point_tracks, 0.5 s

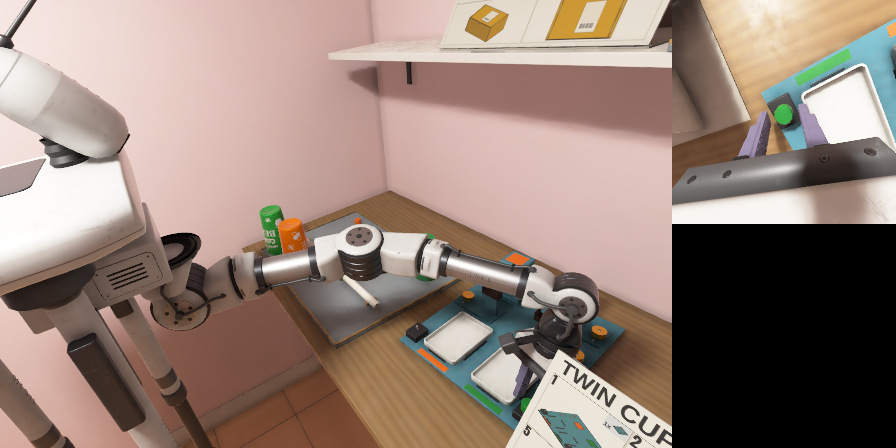R 351 320 690, -10 91 39, -34 -41 85, 38. Base. Camera 1508, -15 -87 -48
0: (551.0, 348.1, 0.643)
1: (542.2, 413.5, 0.665)
2: (517.3, 387.7, 0.715)
base: (0.000, 0.000, 0.000)

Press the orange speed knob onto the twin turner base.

0: (545.1, 317.3, 0.634)
1: (536.4, 384.7, 0.657)
2: (511.6, 360.6, 0.706)
